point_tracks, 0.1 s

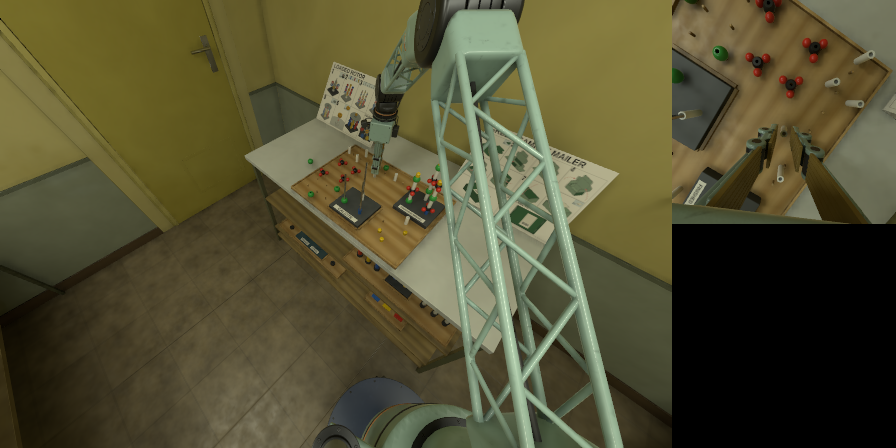R 181 -257 1088, 0 60 80, 33 -76 57, 26. Base. Camera 784, 0 -60 -80
0: (379.1, 142.9, 0.992)
1: (374.0, 169.1, 1.075)
2: (376.4, 162.8, 1.101)
base: (0.000, 0.000, 0.000)

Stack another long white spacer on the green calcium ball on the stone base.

0: (378.7, 145.2, 1.000)
1: (373.7, 171.0, 1.084)
2: (376.1, 164.7, 1.109)
